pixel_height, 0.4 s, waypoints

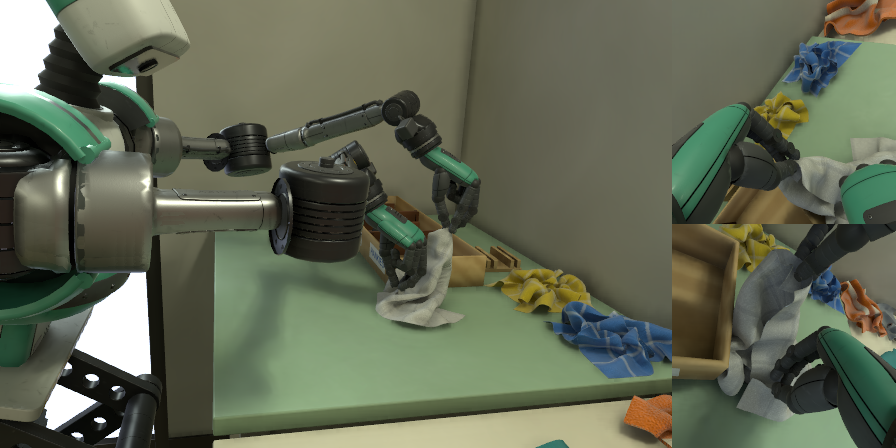R 122 331 868, -2 100 0, 97 2 -26, 0, tips 15 40 124, 24 54 125, 6 55 125, -10 40 63, -21 40 57. L 214 238 908, 0 100 0, -98 0 19, 0, tips 14 -38 125, 25 -47 125, 5 -49 125, -10 -43 56, -22 -41 51. Base. Camera 377, 1 26 97, 100 -4 0

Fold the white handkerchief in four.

R397278046498502494516t500489500i500510500m500509500r500500503l500500502 L451224139500500500500t503481493i496509497m500508496r500500500l501501501 B500500500
